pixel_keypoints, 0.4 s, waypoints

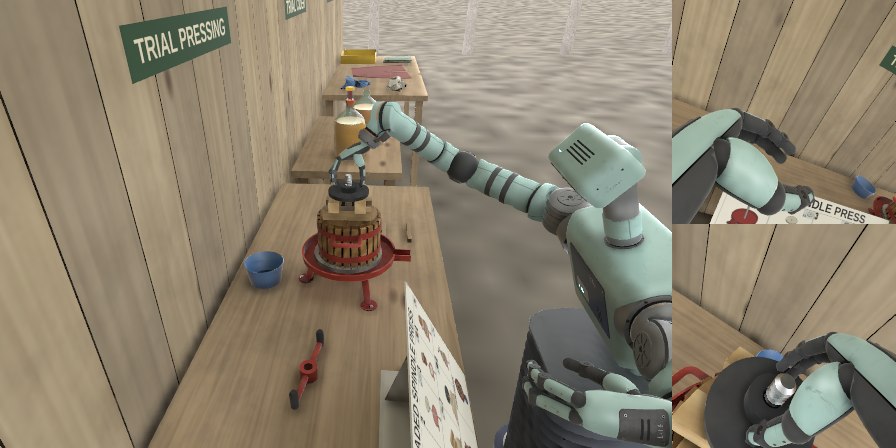R 33 -113 1206, -1 98 20, -99 -3 10, 57, tips 12 3 105, 20 73 106, 5 73 106. L 242 162 493, -23 -17 96, 97 -13 21, 34, tips 13 -15 105, 20 -62 105, 6 -63 105. Base. Camera 816, -2 -87 -48

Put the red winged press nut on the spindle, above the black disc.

R512353491529421489493421492t500490500i500511500m501512499 L813817500t500500500i500500500m500500500 B500500500
